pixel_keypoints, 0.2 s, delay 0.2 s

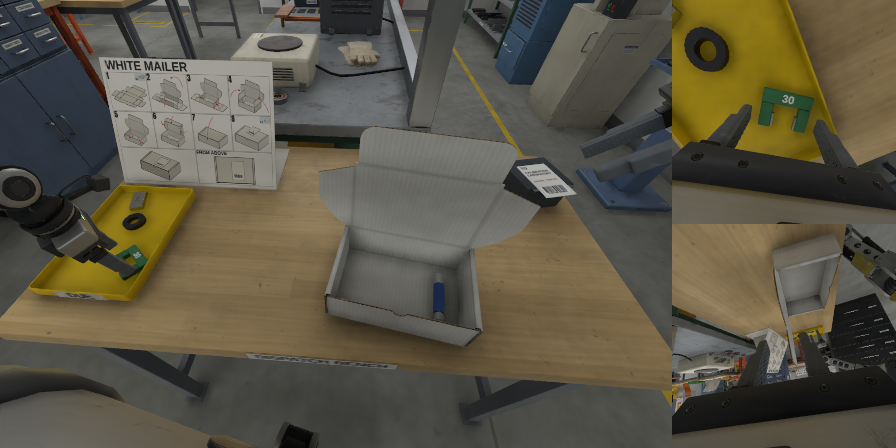R 335 -83 350, -69 34 64, -24 73 -64, 41. L -440 65 556, 12 56 82, 74 50 -45, 84. Base. Head 16 49. Camera 1299, 0 -66 -75

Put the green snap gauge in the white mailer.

R890313500 L235507529297576525278533523 B500500500
